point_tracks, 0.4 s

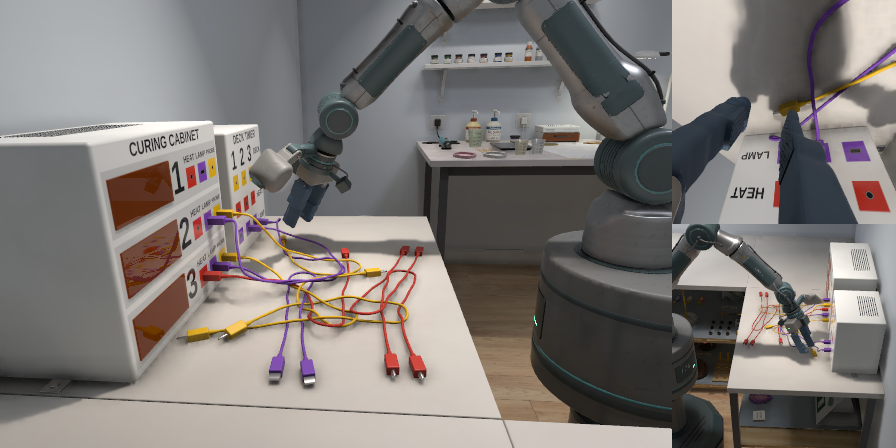R -96 -10 919, -40 80 45, -56 18 -81, 37. Base. Camera 314, -3 -95 -30
0: (311.4, 171.2, 0.865)
1: (299.1, 216.0, 0.942)
2: (282.2, 220.6, 0.896)
base: (0.000, 0.000, 0.000)

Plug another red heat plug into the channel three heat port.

0: (310.2, 176.6, 0.872)
1: (297.9, 220.6, 0.950)
2: (281.2, 225.3, 0.904)
